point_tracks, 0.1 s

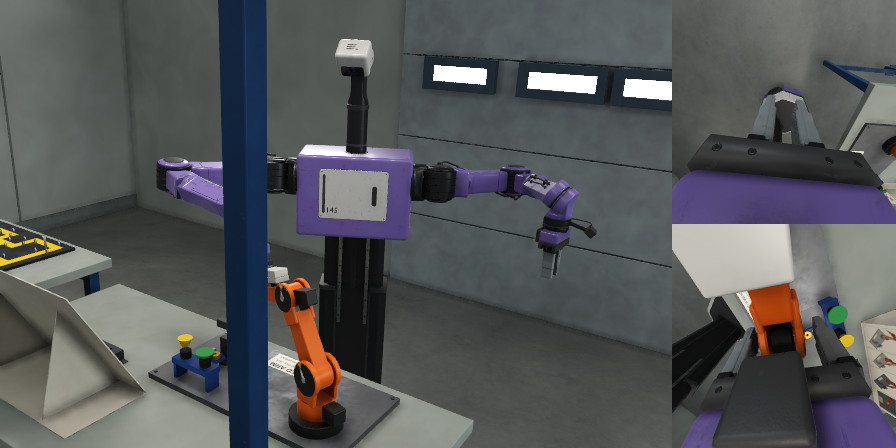R -208 173 1610, 8 98 19, -76 19 -63, 77. L 582 130 1725, -4 95 30, -64 21 -73, 26. Base. Camera 925, 3 -95 -31
0: (248.2, 245.3, 1.587)
1: (269.1, 286.3, 1.641)
2: (236.9, 296.1, 1.580)
10: (554.8, 228.7, 1.688)
11: (545.3, 272.8, 1.708)
12: (551.9, 268.4, 1.741)
base: (0.000, 0.000, 0.000)

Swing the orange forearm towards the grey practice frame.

0: (248.4, 243.2, 1.586)
1: (269.3, 284.4, 1.639)
2: (237.1, 294.0, 1.578)
10: (554.9, 228.7, 1.688)
11: (545.3, 272.8, 1.708)
12: (552.0, 268.3, 1.741)
